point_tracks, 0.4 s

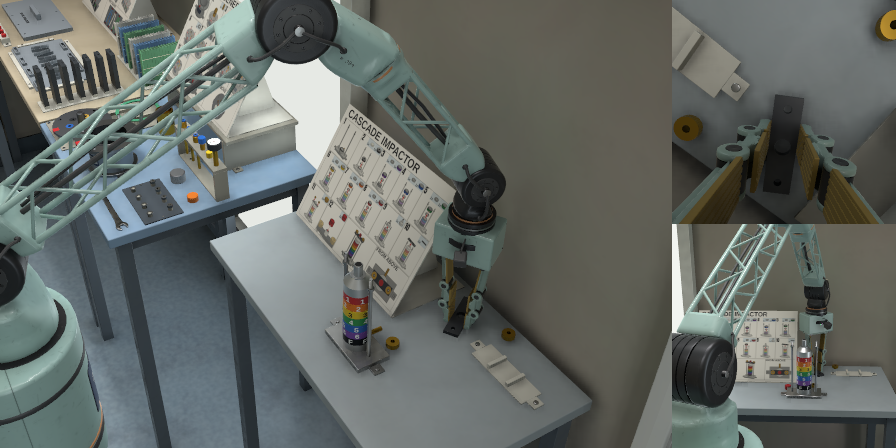R 255 183 1684, 0 79 61, -88 -29 38, 31. Camera 2047, 0 -79 -61
0: (464.2, 267.5, 1.611)
1: (470.3, 315.8, 1.674)
2: (447.1, 307.6, 1.694)

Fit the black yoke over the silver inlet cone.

0: (460.6, 252.1, 1.571)
1: (465.1, 300.9, 1.637)
2: (444.3, 295.1, 1.651)
